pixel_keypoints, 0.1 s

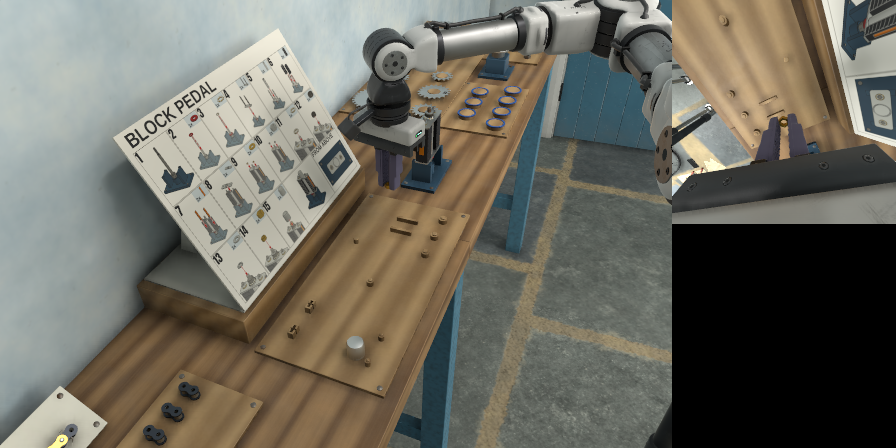R 92 -76 980, 6 79 61, -79 -33 51, 12. Camera 643, -7 -79 -61

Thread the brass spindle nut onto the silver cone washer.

R561309517568403521554401511
